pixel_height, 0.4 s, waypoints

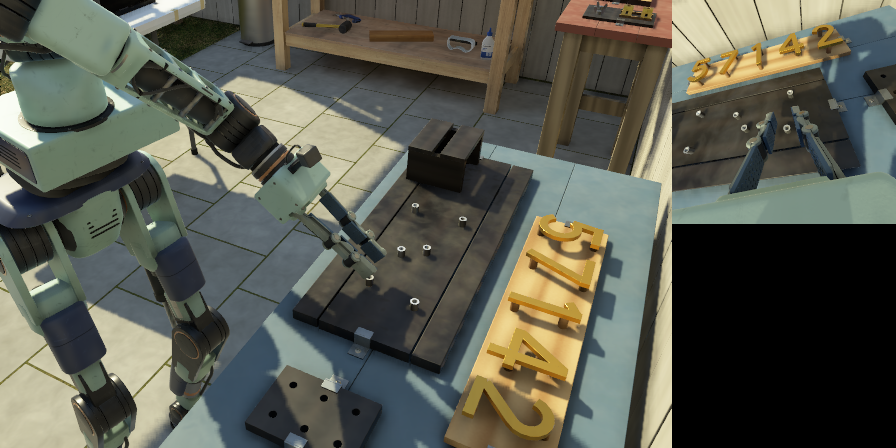R 46 571 685, 71 63 -32, -41 0 -91, 29. Base. Camera 633, 0 60 80, 100 0 0

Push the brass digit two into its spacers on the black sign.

R429300084505544506500 B500500500
